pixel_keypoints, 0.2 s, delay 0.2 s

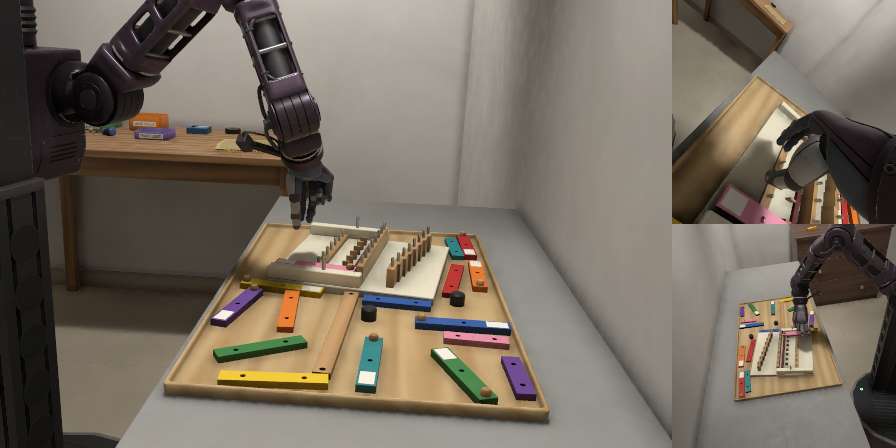R -56 -9 1148, -5 96 27, 25 -25 94, 33, tips 12 16 105, 20 62 105, 5 62 105, -8 34 55, -18 33 50. Base. Camera 401, 4 -96 -27

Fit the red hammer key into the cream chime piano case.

R486367582481473584487463577t500500500m500500500r500500500l501500501 B500500500
